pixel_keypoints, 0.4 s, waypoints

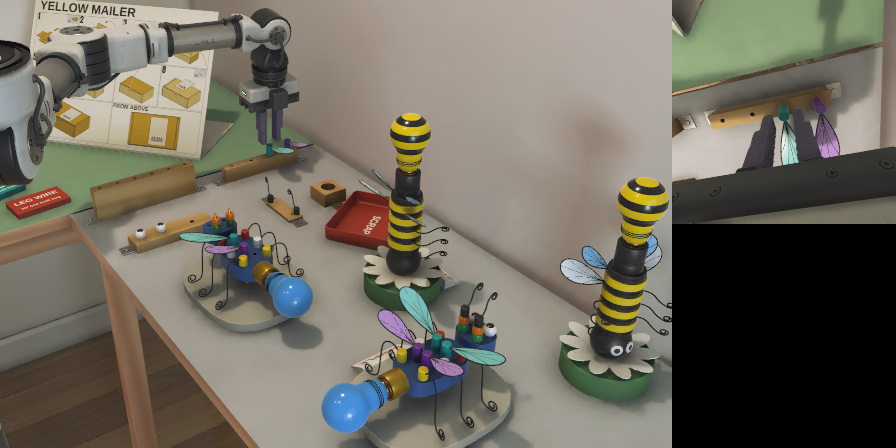R -135 -179 1593, -5 83 56, 82 -29 50, 21. Base. Camera 1493, 0 -86 -51

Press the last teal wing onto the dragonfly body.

R433296505424380505442373505 B500500500
